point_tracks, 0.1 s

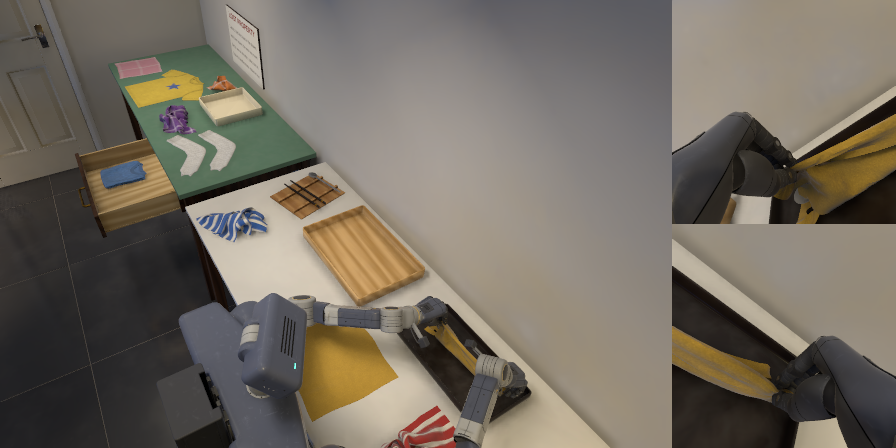R 490 483 1424, -1 75 66, 86 -33 38, 0, tips 14 40 125, 22 51 126, 4 50 126, -13 47 122, -27 49 109. L 343 314 1548, 43 49 76, -75 66 0, 0, tips 14 -38 125, 22 -50 126, 3 -49 126, -13 -47 122, -28 -49 109. Base. Camera 2159, 0 -75 -66
0: (510.1, 363.1, 1.344)
1: (497.6, 387.0, 1.420)
2: (502.5, 384.0, 1.428)
3: (0.014, 0.040, 0.125)
4: (0.022, 0.051, 0.126)
5: (0.004, 0.050, 0.126)
6: (-0.013, 0.047, 0.122)
7: (-0.027, 0.049, 0.109)
10: (431.1, 307.1, 1.456)
11: (438.9, 322.3, 1.548)
12: (443.6, 318.2, 1.548)
13: (0.014, -0.038, 0.125)
14: (0.022, -0.050, 0.126)
15: (0.003, -0.049, 0.126)
16: (-0.013, -0.047, 0.122)
17: (-0.028, -0.049, 0.109)
base: (0.000, 0.000, 0.000)

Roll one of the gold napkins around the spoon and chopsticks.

0: (510.1, 363.1, 1.344)
1: (497.6, 387.1, 1.420)
2: (502.5, 384.0, 1.427)
3: (0.020, 0.076, 0.106)
4: (0.019, 0.029, 0.115)
5: (0.005, 0.040, 0.120)
6: (-0.013, 0.048, 0.122)
10: (433.5, 304.6, 1.456)
11: (441.3, 319.9, 1.547)
12: (445.9, 315.9, 1.547)
13: (0.016, -0.061, 0.117)
14: (0.019, -0.038, 0.121)
15: (0.004, -0.043, 0.123)
17: (-0.028, -0.048, 0.109)
